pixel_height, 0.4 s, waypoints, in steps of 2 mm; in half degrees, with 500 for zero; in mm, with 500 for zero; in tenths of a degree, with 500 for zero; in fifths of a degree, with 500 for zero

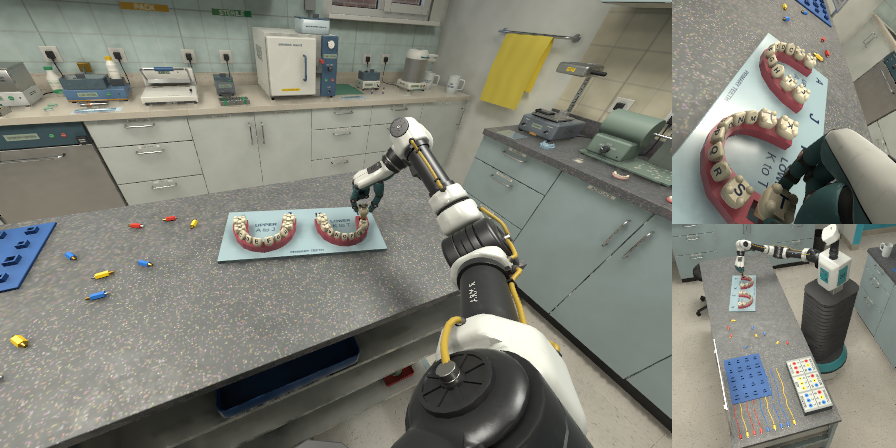R 107 430 603, 0 100 0, -100 0 -6, 13, tips 15 28 124, 16 67 125, 7 45 63, -10 42 56, -22 42 51. Base. Head -46 35. Camera 1385, 4 63 77, 100 -6 0

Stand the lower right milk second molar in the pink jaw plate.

R363208476500500500487t501515496i502486496m500500500r500500500l501499500 B500500500
